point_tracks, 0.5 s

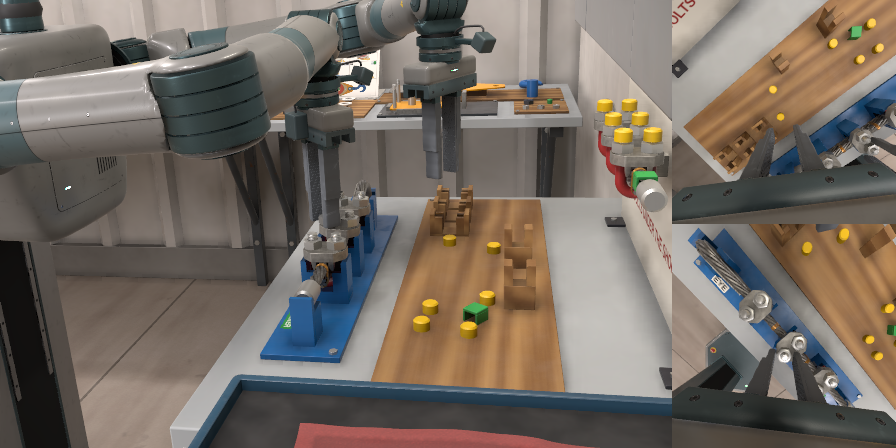R -17 -13 1134, 6 94 33, 48 26 -84, 32. L 167 -89 1198, 7 94 32, -67 28 -69, 35. Camera 447, -6 -94 -33
0: (318.1, 134.7, 1.094)
1: (315.5, 209.9, 1.155)
2: (332.0, 218.7, 1.112)
10: (440.0, 89.5, 1.160)
11: (431.6, 170.4, 1.179)
12: (451.6, 162.3, 1.217)

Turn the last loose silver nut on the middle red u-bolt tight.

0: (317.8, 134.6, 1.098)
1: (324.0, 211.8, 1.146)
2: (322.6, 216.1, 1.127)
10: (440.2, 89.7, 1.160)
11: (431.7, 170.6, 1.179)
12: (451.8, 162.4, 1.217)
